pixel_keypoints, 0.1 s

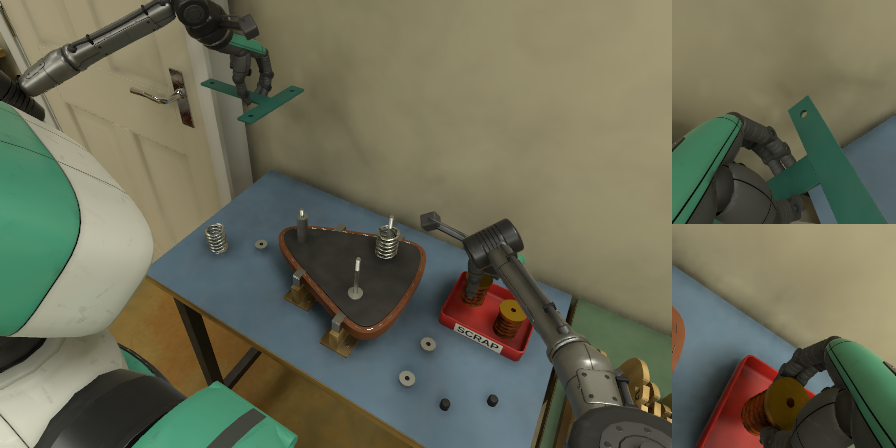R 263 109 794, -2 73 68, 59 -54 60, 36, tips 15 20 124, 23 71 125, 6 71 125, -10 43 56, -22 42 51. L -161 -253 840, -3 72 69, -53 57 -62, 24, tips 15 -28 124, 23 -67 125, 7 -67 125, -10 -43 56, -22 -42 51. Base. Camera 1514, 2 -73 -69

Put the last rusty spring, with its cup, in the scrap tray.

R656522503635600509644579498t503528492i498485496m499487495r500500500l500500500 L410211498412310504422301493t502475491i498513496m499511496r500500500l501501501 B500500500
